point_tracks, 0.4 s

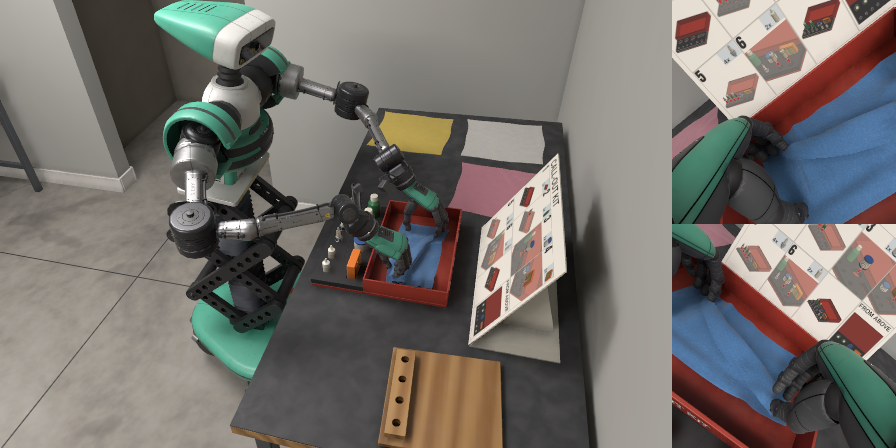R 141 100 1323, 8 72 69, 99 3 -16, 5, tips 15 37 124, 21 57 125, 4 57 125, -12 57 122, -27 59 109. L 239 15 1470, 4 83 56, -93 -17 32, 65, tips 15 -7 125, 21 -86 125, 4 -87 125, -13 -87 122, -28 -89 109. Base. Camera 975, -5 -78 -63
0: (391.4, 228.7, 1.240)
1: (386.9, 263.1, 1.324)
2: (396.9, 263.5, 1.321)
3: (0.015, 0.037, 0.124)
4: (0.021, 0.057, 0.125)
5: (0.004, 0.057, 0.125)
6: (-0.012, 0.057, 0.122)
7: (-0.027, 0.059, 0.109)
10: (424.2, 190.7, 1.403)
11: (406.8, 225.7, 1.483)
12: (437.1, 231.2, 1.456)
13: (0.015, -0.007, 0.125)
14: (0.021, -0.086, 0.125)
15: (0.004, -0.087, 0.125)
16: (-0.013, -0.087, 0.122)
17: (-0.028, -0.089, 0.109)
base: (0.000, 0.000, 0.000)

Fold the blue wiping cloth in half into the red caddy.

0: (391.6, 228.9, 1.240)
1: (387.0, 263.2, 1.324)
2: (397.2, 263.7, 1.321)
10: (424.8, 191.9, 1.404)
11: (405.3, 226.5, 1.487)
12: (439.9, 232.6, 1.456)
13: (0.015, 0.000, 0.124)
14: (0.021, -0.089, 0.125)
15: (0.004, -0.094, 0.125)
16: (-0.013, -0.090, 0.122)
17: (-0.028, -0.092, 0.108)
